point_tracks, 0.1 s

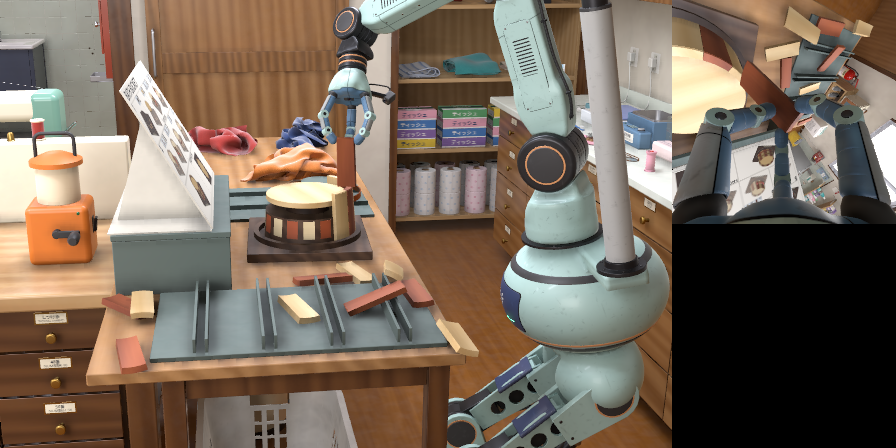R 21 -172 1830, -8 96 -27, -12 -28 -95, 31, tips 0 -19 143, 24 9 145, -25 10 146. Base. Camera 633, 0 -95 -30
0: (350.0, 84.8, 1.863)
1: (346.9, 143.3, 1.854)
2: (344.1, 134.0, 1.805)
3: (0.000, -0.019, 0.143)
4: (0.024, 0.009, 0.145)
5: (-0.025, 0.010, 0.146)
base: (0.000, 0.000, 0.000)

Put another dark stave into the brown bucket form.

0: (345.1, 81.3, 1.919)
1: (340.8, 136.3, 1.899)
2: (338.2, 128.9, 1.865)
4: (0.013, 0.007, 0.141)
5: (-0.013, 0.008, 0.142)
